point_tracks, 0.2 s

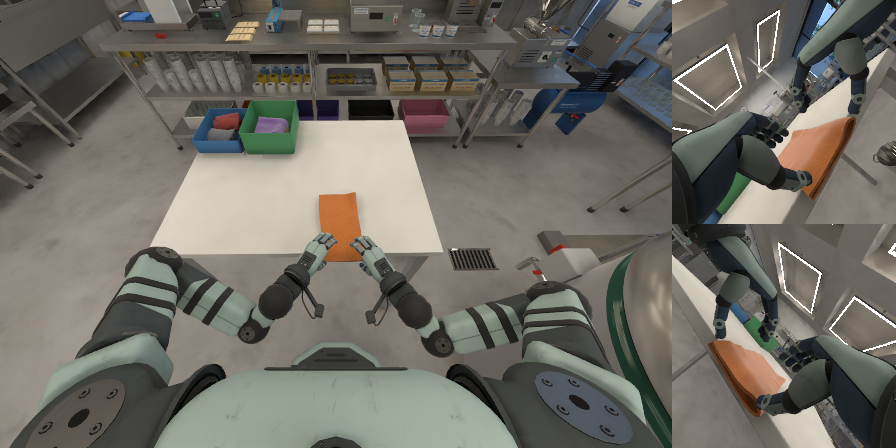R 62 85 619, -35 -11 93, -35 -91 -24, 56, tips 13 5 105, 18 73 105, 3 74 105, -11 74 102. L -21 78 622, 33 -1 94, -38 91 14, 56, tips 13 -5 105, 18 -73 106, 4 -73 105, -10 -74 102. Base. Head 0 56. Camera 1409, 0 -56 -83
0: (381.1, 266.2, 0.507)
1: (361.9, 265.6, 0.628)
2: (352.9, 241.7, 0.610)
3: (0.013, 0.005, 0.105)
4: (0.018, 0.073, 0.105)
5: (0.003, 0.074, 0.105)
6: (-0.011, 0.074, 0.102)
10: (308.4, 258.0, 0.509)
11: (322.4, 263.3, 0.628)
12: (332.6, 238.9, 0.617)
13: (0.013, -0.005, 0.105)
14: (0.018, -0.073, 0.106)
15: (0.004, -0.073, 0.105)
16: (-0.010, -0.074, 0.102)
base: (0.000, 0.000, 0.000)
head: (0.000, 0.976)

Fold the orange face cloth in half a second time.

0: (377.0, 272.9, 0.520)
1: (358.3, 269.5, 0.641)
2: (349.7, 246.4, 0.620)
3: (0.013, 0.005, 0.104)
6: (-0.010, 0.074, 0.102)
10: (305.9, 269.7, 0.521)
11: (322.0, 268.4, 0.641)
12: (331.3, 245.3, 0.622)
13: (0.013, -0.006, 0.104)
14: (0.018, -0.074, 0.106)
15: (0.004, -0.074, 0.105)
